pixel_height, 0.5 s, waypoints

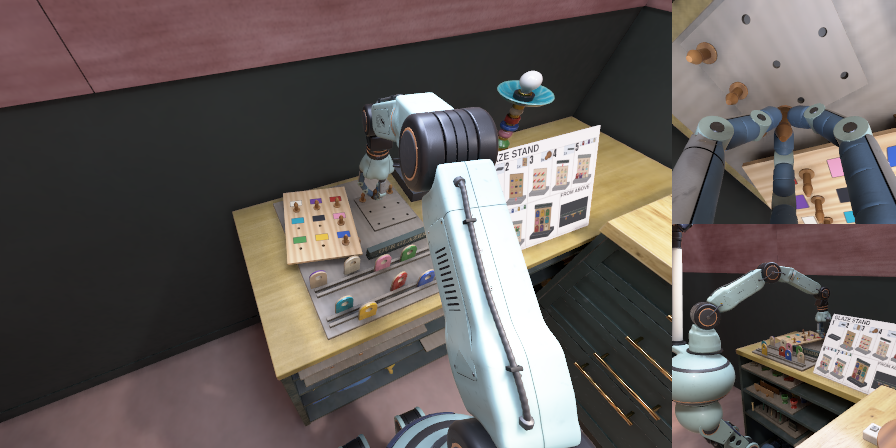R 119 611 665, 6 100 5, -66 8 -75, 7, tips 0 -11 146, 10 6 146, -10 6 146. Base. Camera 697, 0 75 66, 100 0 0

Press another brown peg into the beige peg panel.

R332204100494475504493t500504498i495497497m505497497 B500500500
